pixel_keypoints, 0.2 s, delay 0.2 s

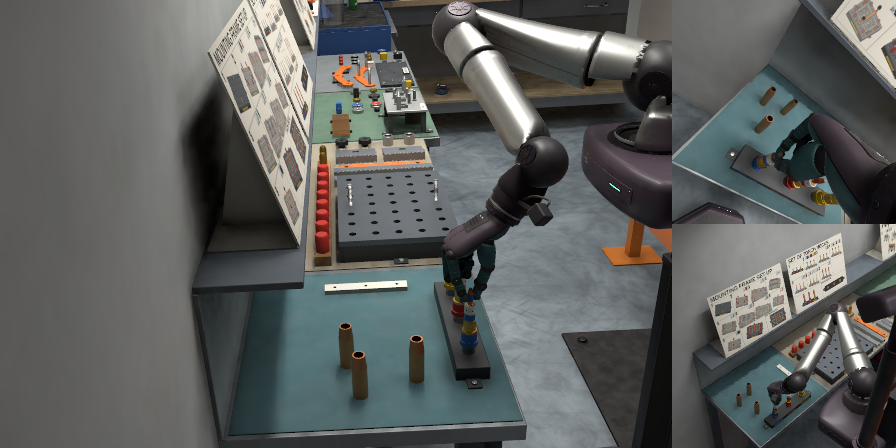R 213 110 1133, 9 90 42, -100 9 3, 0, tips 14 37 125, 18 55 126, 6 45 70, -10 42 61, -22 41 56. Base. Camera 753, -6 -89 -45

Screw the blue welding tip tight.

R630501500639600499623602500t500495500i500505500m500500499l500500499 B500500500
